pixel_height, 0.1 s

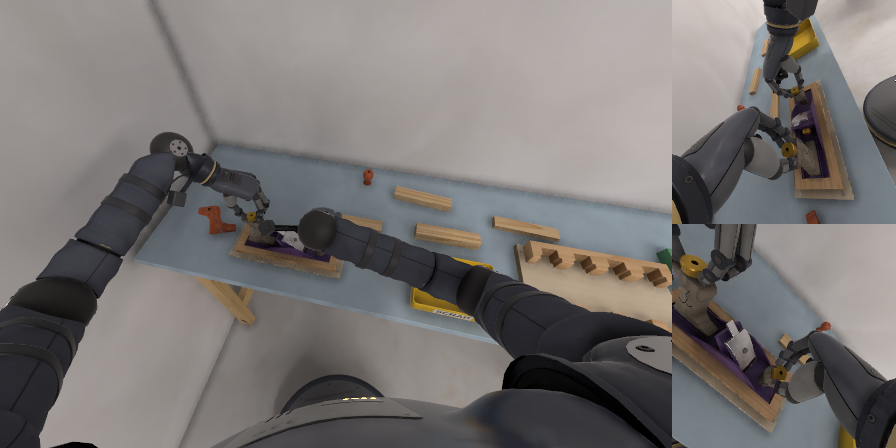R -44 592 374, 0 100 0, 4 0 100, 20, tips 15 29 125, 24 63 126, 6 63 126, -10 40 66, -21 39 60. L -213 540 413, 0 100 0, -99 0 -11, 20, tips 15 -27 125, 24 -62 126, 7 -61 126, -10 -40 66, -21 -39 59. Base. Head -9 55. Camera 679, 0 82 58, 100 0 0

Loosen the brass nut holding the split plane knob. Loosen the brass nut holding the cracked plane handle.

R318238087500460500483t501516496i499494498m500495498r500500497l501500497 L250213138500460500484t501483495i499504498m499504497r500500497l501500497 B500500500
